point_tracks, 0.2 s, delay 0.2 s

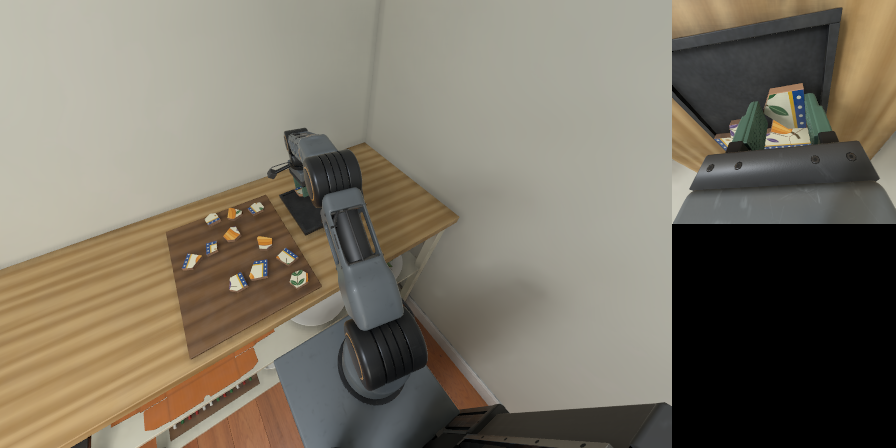R -118 -132 875, 0 65 76, -56 -63 54, 48. Base. Camera 646, 0 -64 -76
0: (299.1, 159.1, 0.784)
1: (307.4, 192.2, 0.856)
2: (298.4, 182.1, 0.893)
base: (0.000, 0.000, 0.000)

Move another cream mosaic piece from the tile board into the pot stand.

0: (304.6, 154.8, 0.817)
1: (311.7, 186.7, 0.892)
2: (303.9, 177.3, 0.927)
